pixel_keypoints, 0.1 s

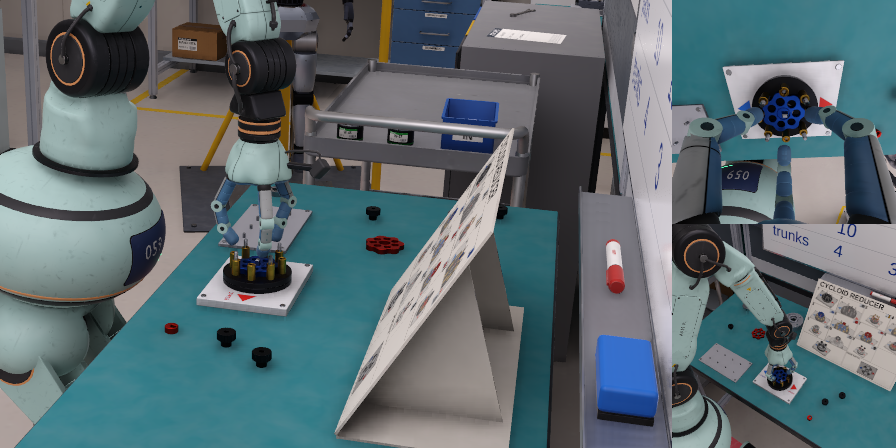R -113 20 1610, -4 94 34, -70 22 -68, 55, tips 0 -36 147, 31 18 147, -30 18 147. Base. Camera 656, 5 -94 -34

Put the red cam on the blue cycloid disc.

R412395486425510481397521491t500512500i489494500m510494500 B500500500
